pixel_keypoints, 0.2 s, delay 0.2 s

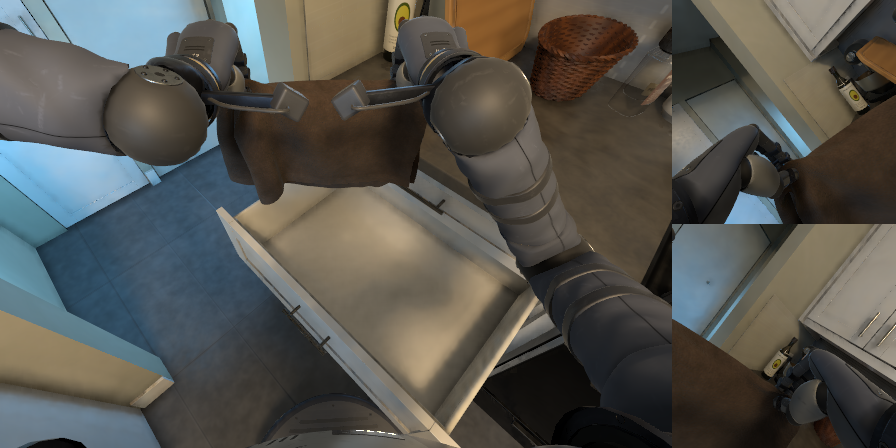R 91 -203 442, -2 -3 100, -4 -100 -4, 0, tips 14 35 124, 22 50 126, 1 50 127, -12 47 122, -28 49 110. L -133 -195 435, -3 -4 100, 4 100 4, 1, tips 22 -37 124, 22 -55 127, 5 -52 125, -13 -47 121, -28 -49 109. Base. Camera 1395, 0 -58 -81

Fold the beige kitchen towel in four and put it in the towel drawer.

R590211494563296496563274496t505533484i497480490m503489493r500500500l501501500 L370218494403300496403281496t498467483i497523489m500509495r500500500l500500500 B567499485
